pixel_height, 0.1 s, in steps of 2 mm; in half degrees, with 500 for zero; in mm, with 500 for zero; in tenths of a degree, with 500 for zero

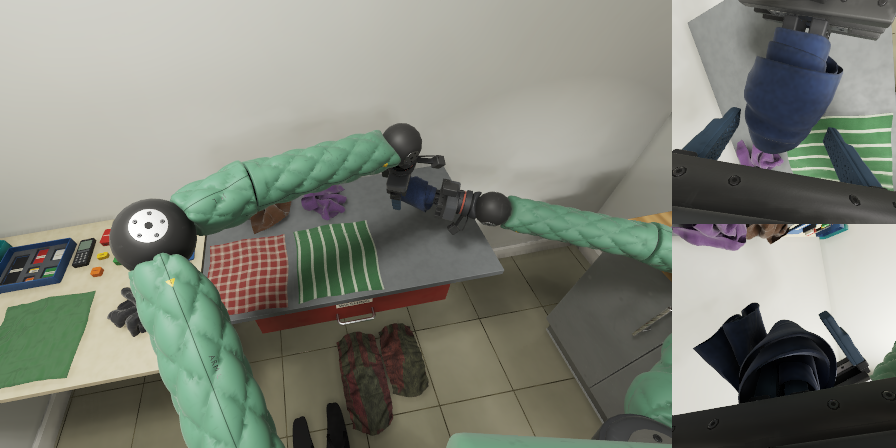R 155 657 672, -94 -5 33, -33 -8 -94, 4. L 128 647 675, 11 94 32, -31 34 -89, 94. Base. Camera 1645, -6 75 65, 100 7 0

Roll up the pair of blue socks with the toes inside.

R410191494500500500496 L400188499 B500500500
